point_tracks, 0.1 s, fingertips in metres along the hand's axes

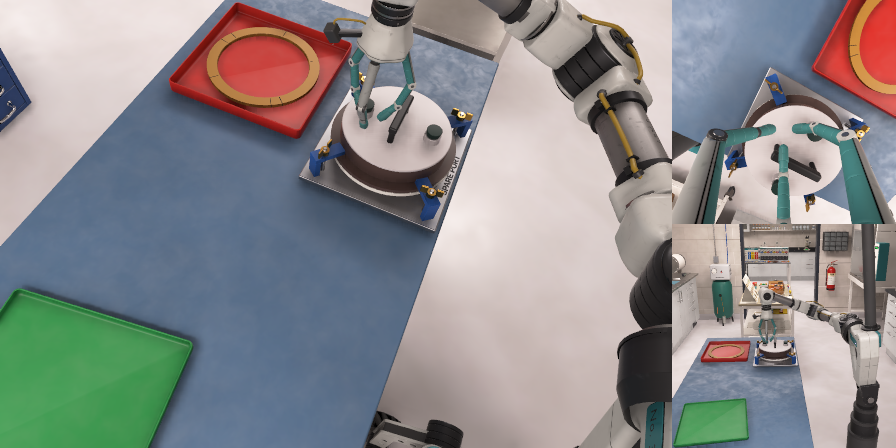R 58 -193 883, -10 52 85, 41 -76 51, 29, tips 0 -21 200, 18 10 200, -19 10 200. Base. Camera 794, 10 -51 -85
0: (380.1, 59.5, 0.781)
1: (362.8, 122.8, 0.871)
2: (373.3, 104.9, 0.896)
3 thumb: (0.000, -0.021, 0.200)
4 index: (0.018, 0.010, 0.200)
5 middle: (-0.019, 0.010, 0.200)
base: (0.000, 0.000, 0.000)

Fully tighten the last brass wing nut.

0: (341.5, 84.7, 0.790)
1: (330.1, 145.4, 0.879)
2: (337.2, 125.6, 0.905)
4 index: (0.018, 0.011, 0.200)
5 middle: (-0.018, 0.010, 0.200)
base: (0.000, 0.000, 0.001)
